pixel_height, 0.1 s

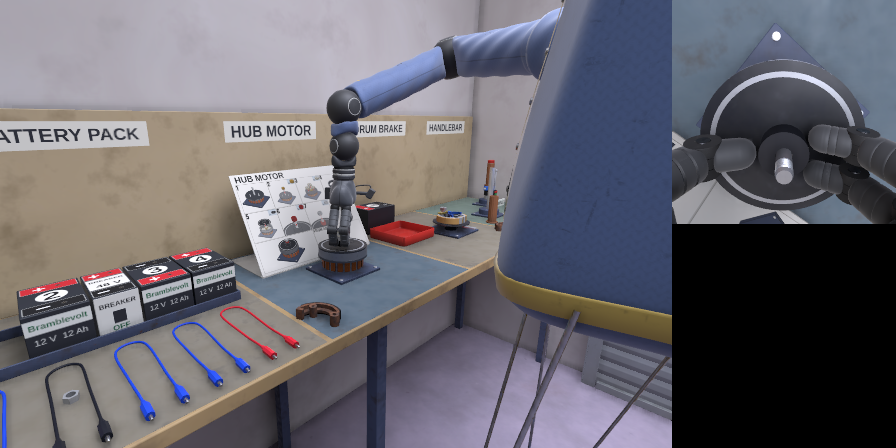R 11 305 962, -4 100 -1, -19 -2 -98, 37, tips 0 -33 159, 15 27 160, -15 26 161. Base. Camera 386, 0 25 97, 100 2 0

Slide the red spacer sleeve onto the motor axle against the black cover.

R341242081500500500505t500500499i500504500m500505499 B500500500
